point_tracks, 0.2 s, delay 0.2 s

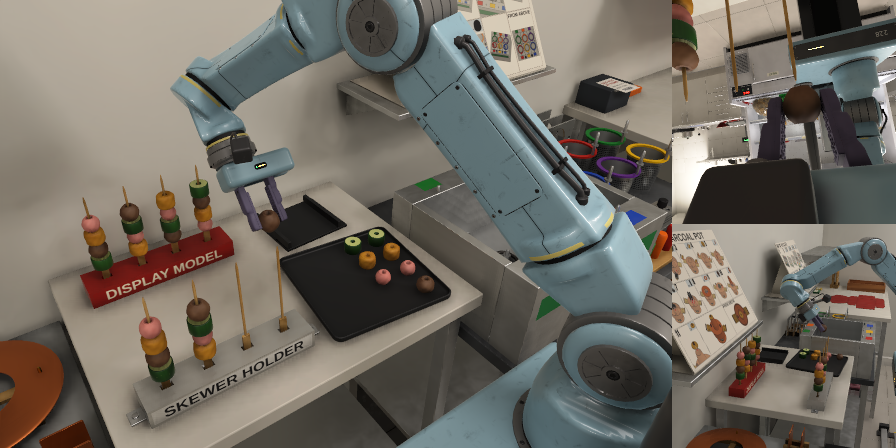R -109 -4 769, 37 93 0, 82 -32 47, 29. Base. Camera 669, 0 -82 -57
0: (225.8, 140.5, 0.769)
1: (241.3, 225.7, 0.757)
2: (272.5, 214.4, 0.780)
base: (0.000, 0.000, 0.000)

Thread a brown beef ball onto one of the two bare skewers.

0: (190.6, 162.6, 0.727)
1: (208.6, 252.4, 0.717)
2: (238.6, 241.1, 0.737)
